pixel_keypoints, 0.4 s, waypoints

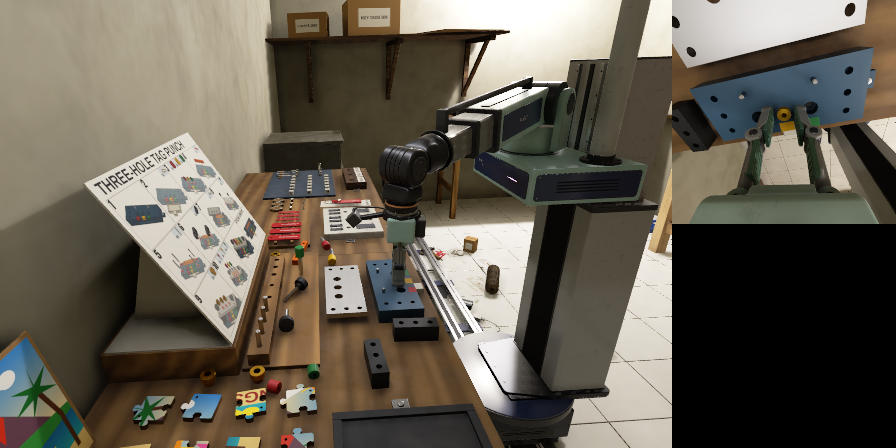R 128 104 795, 2 93 38, 12 -38 92, 27. Base. Camera 443, -3 -93 -37

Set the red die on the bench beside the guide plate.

R558472464 B500500500
